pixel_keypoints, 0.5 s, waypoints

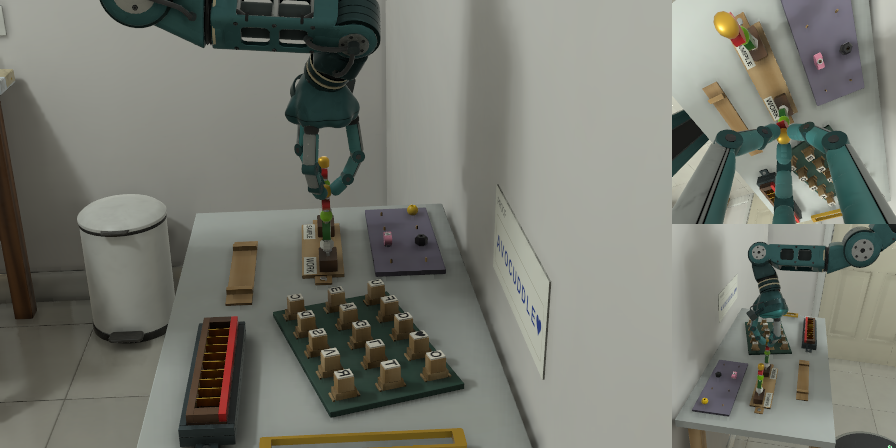R -15 -54 1309, 3 92 39, 62 29 -73, 12, tips 0 -14 152, 12 7 152, -13 8 152. Base. Camera 601, -3 -92 -40

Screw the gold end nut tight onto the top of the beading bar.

R485316499490438498484444503t500512494i484491491m515491491 B500500500
